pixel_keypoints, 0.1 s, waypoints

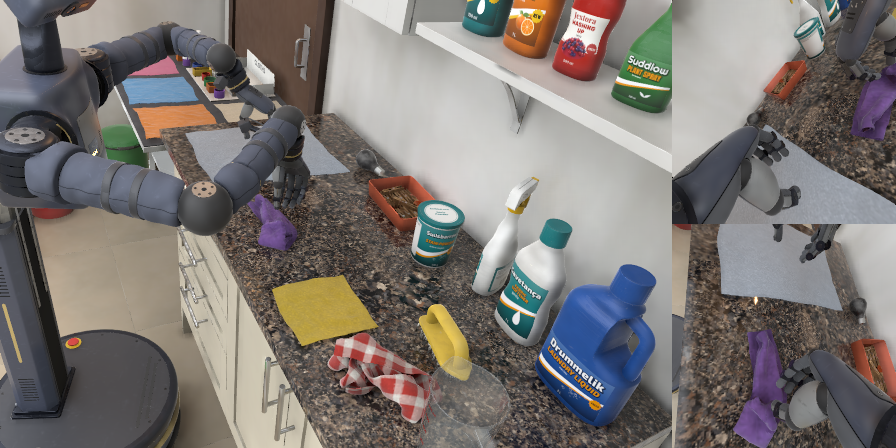R -135 -51 1304, -20 96 22, 18 -18 97, 17, tips 15 31 124, 21 63 125, 4 63 125, -13 63 122, -27 65 110. L -210 -239 1482, -12 82 56, -99 -12 -4, 45, tips 15 -17 124, 21 -76 125, 4 -77 125, -13 -77 122, -28 -78 109. Base. Camera 1509, 12 -82 -56

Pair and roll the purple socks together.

R452393501441468497445465503t500495500i500505500m500505500r500505500l500506500 L424305500412366500433370500t500500500i500500500m500500500r500501501l500501500 B500500500
